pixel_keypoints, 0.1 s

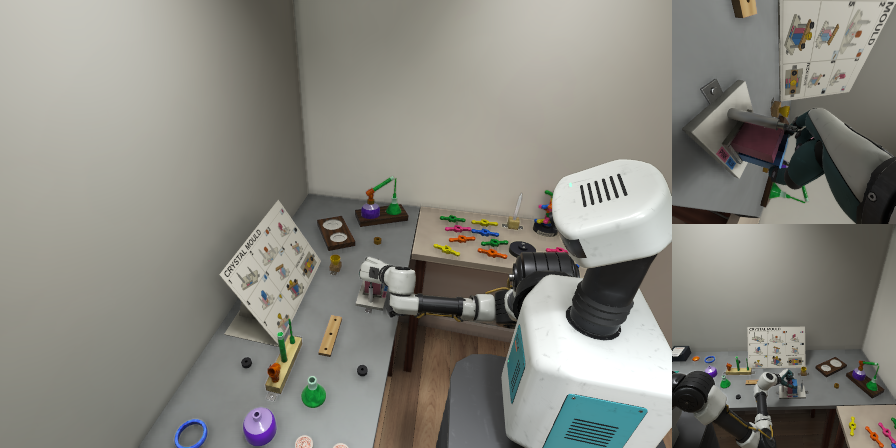R 133 166 1327, 24 2 97, -96 -13 24, 31, tips 14 15 124, 16 77 126, 6 45 63, -10 43 56, -22 42 51. Base. Camera 974, -3 -83 -56

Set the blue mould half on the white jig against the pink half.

R532580504543575505532572502t501519497i501483497m500500501r500500500l500500500 B500500500
